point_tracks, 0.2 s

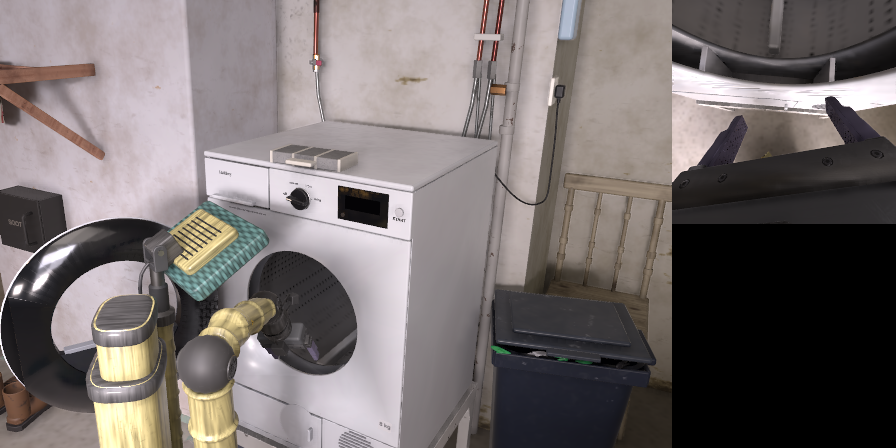R -103 328 1483, 26 63 73, 95 -4 -30, 97. Camera 1499, 2 -94 -33
0: (278.5, 329.5, 1.395)
1: (272.9, 352.5, 1.501)
2: (316.2, 353.7, 1.465)

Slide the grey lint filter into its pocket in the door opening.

0: (278.4, 322.0, 1.389)
1: (272.8, 345.8, 1.494)
2: (316.3, 346.7, 1.459)
